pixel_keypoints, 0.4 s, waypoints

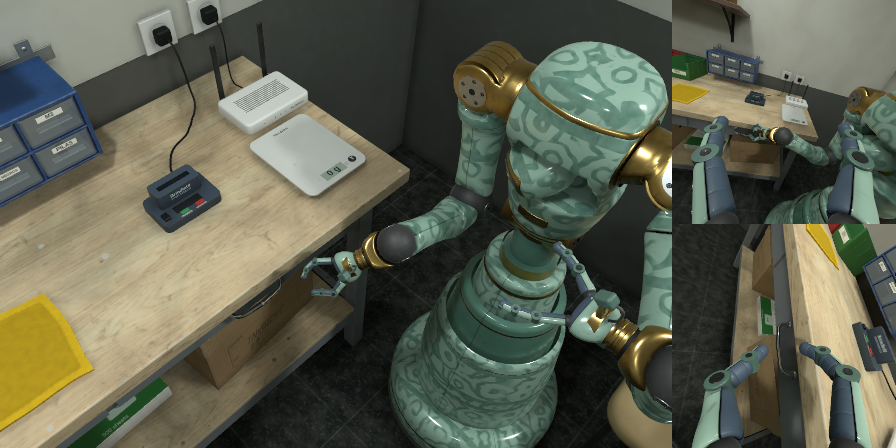R -45 107 1001, -86 43 28, -48 -85 -19, 24, tips 0 -18 96, 0 17 97. L 226 61 636, -66 -53 52, 72 -64 26, 83, tips 0 50 96, 0 -49 97. Camera 1021, 0 -64 -77

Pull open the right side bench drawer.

R526607570478636592467607584t500500500i500501500 L793678500723533500667622500
